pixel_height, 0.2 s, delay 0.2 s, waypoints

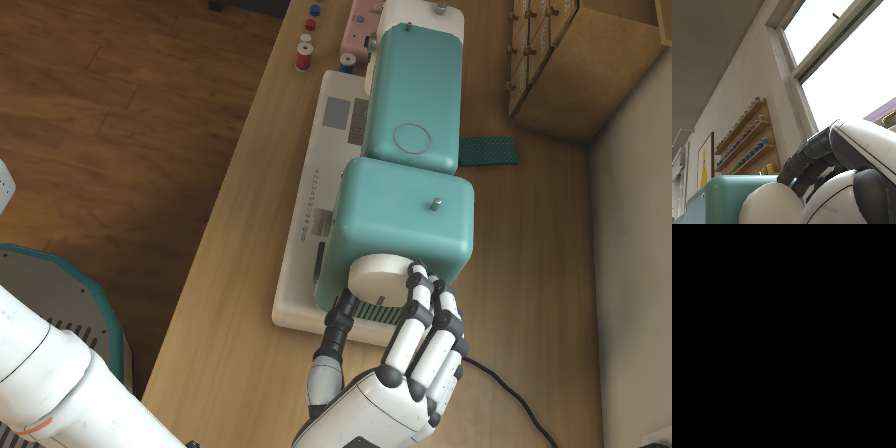R 138 570 271, 22 7 97, 60 -79 -8, 78, tips 22 16 177, 29 116 178, 5 115 178, -17 110 173, -39 113 155. Camera 797, 13 84 52, 99 -15 0

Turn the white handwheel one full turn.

R382292228501499500501t500499500i500501500m500501500r500500500l500500500
